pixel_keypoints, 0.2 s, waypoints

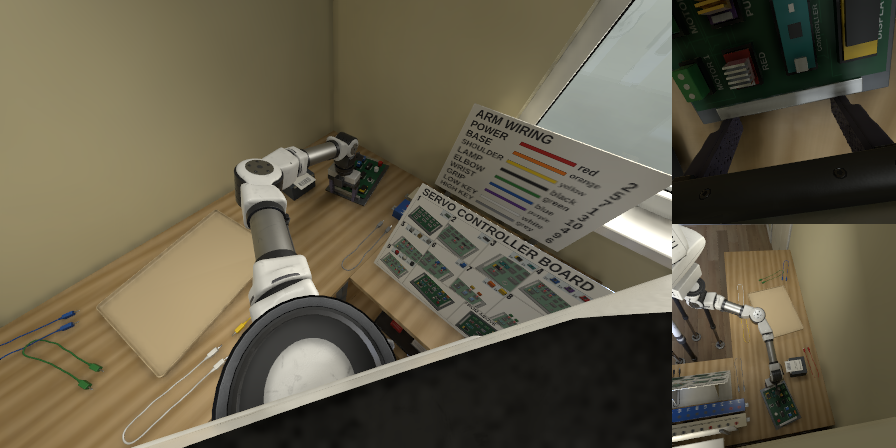R 28 -121 895, -1 59 81, 87 40 -28, 84. Base. Head -15 55. Camera 689, 0 -58 -82

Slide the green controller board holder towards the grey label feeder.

R509415506497442507518457507 B500500500
